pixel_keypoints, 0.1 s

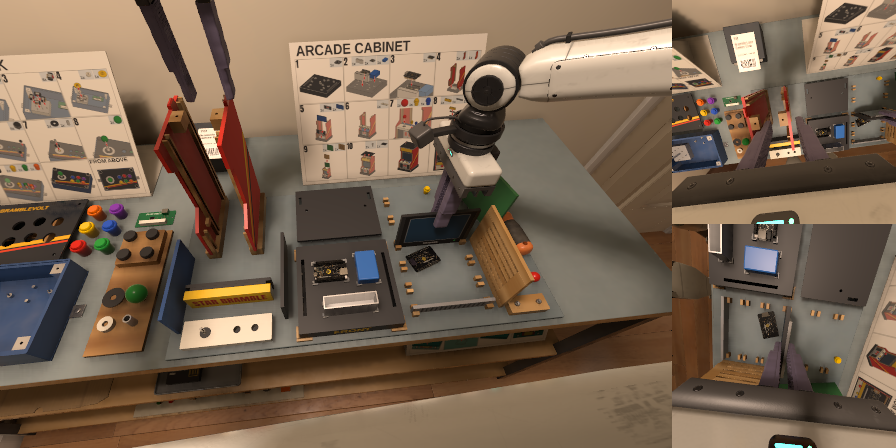R 195 -13 571, 0 63 78, -10 -77 63, 11. L -181 -192 431, 1 59 81, 99 -9 6, 44. Base. Head -8 54. Camera 546, 0 -59 -81

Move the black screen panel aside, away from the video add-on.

R626397462607482474603470462 L336147500396296500350300500 B500500500
